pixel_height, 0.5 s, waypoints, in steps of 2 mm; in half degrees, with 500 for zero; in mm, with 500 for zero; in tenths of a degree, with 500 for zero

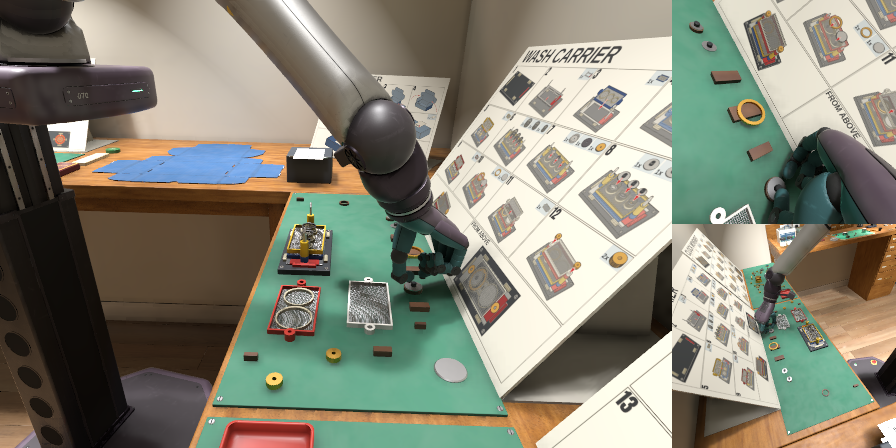R 123 290 470, -7 100 -5, 85 8 51, 4, tips 17 33 107, 18 61 108, 6 43 74, -10 40 66, -21 39 59. Base. Camera 1186, 1 39 92, 100 -3 0

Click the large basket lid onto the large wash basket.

R414287444500500500499t500500500i500500500m500500500r500500500l499500500 B499500500
